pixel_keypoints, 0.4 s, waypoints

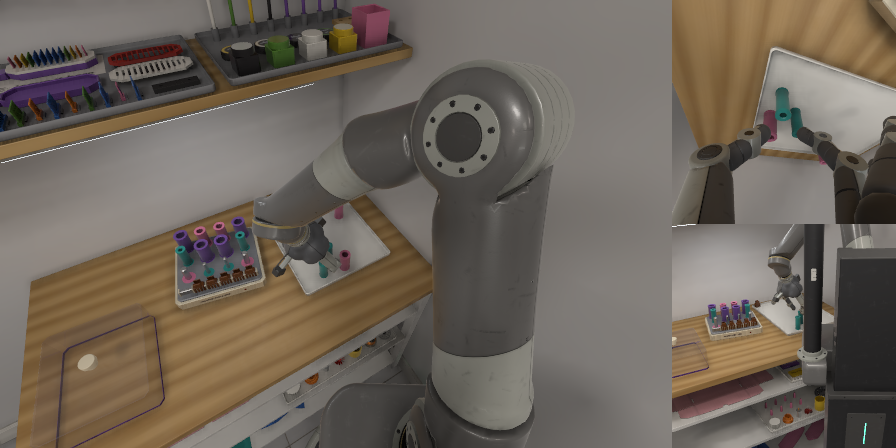R -38 81 819, 26 34 91, -71 -57 41, 35, tips 0 -30 176, 30 124 157, 0 28 179, -30 124 157. Base. Camera 779, 0 -66 -75

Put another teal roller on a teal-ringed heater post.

R471537534491562532480547527t500505500i500500500m500495500
